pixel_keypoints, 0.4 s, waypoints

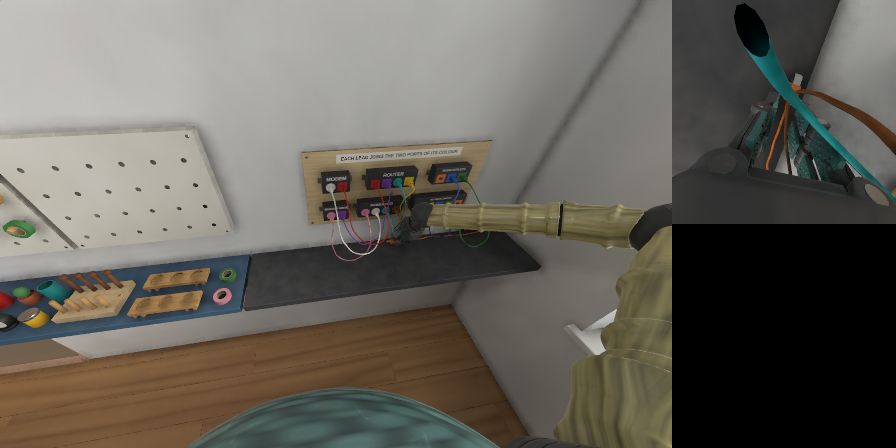R 279 64 966, -8 40 91, -14 -91 39, 24. Base. Camera 1433, 0 -76 -65

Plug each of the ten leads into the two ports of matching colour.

R571501529562529518560514522 B500500500
